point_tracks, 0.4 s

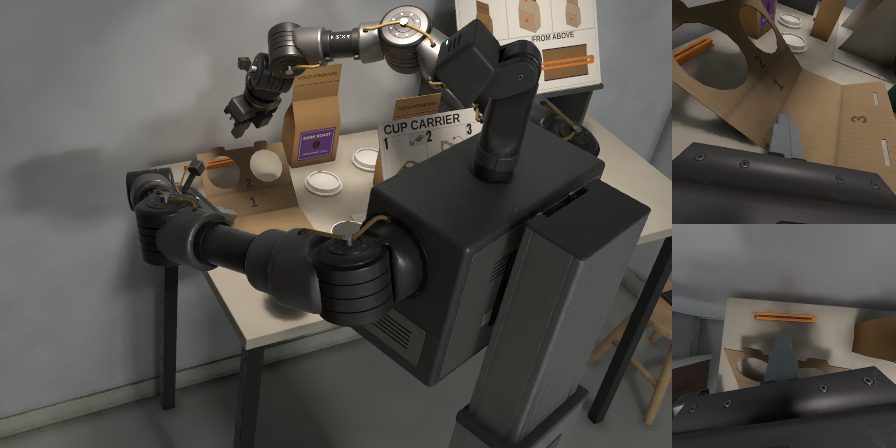R -214 -202 1981, -42 49 77, 70 -37 61, 0. L -225 -18 1910, 60 12 79, 64 53 -56, 0. Base. Camera 1191, 12 -79 -60
0: (256.4, 97.9, 1.889)
1: (233.5, 131.8, 1.975)
2: (240.5, 129.0, 1.987)
10: (187.0, 207.0, 1.815)
11: (231.1, 216.9, 1.905)
12: (225.6, 212.0, 1.916)
base: (0.000, 0.000, 0.000)

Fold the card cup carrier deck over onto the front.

0: (254.6, 110.1, 1.907)
1: (231.6, 142.9, 1.993)
2: (238.5, 140.1, 2.005)
10: (187.7, 210.9, 1.819)
11: (231.4, 220.4, 1.909)
12: (225.9, 215.5, 1.920)
